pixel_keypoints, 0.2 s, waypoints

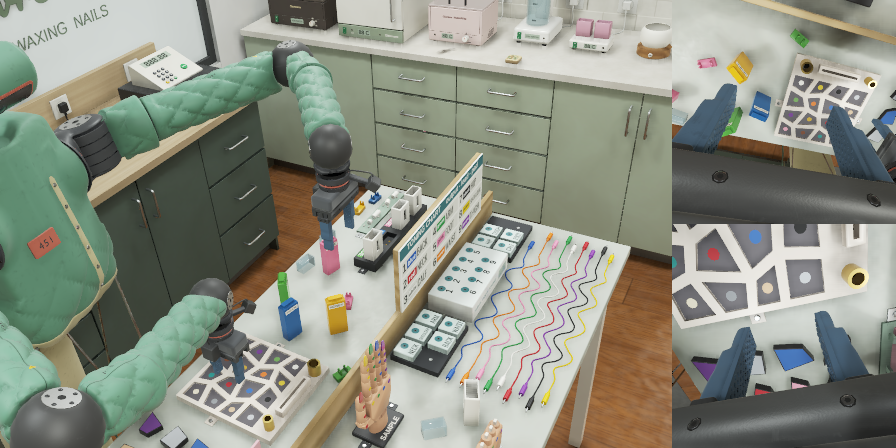R -233 322 1498, 8 82 57, 85 24 -47, 50. L 7 20 1460, 9 82 57, -51 53 -68, 75. Base. Camera 1246, -9 -82 -57

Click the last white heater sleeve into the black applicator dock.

R383659500380711500405727500 L510455494504545494524508495 B500500500
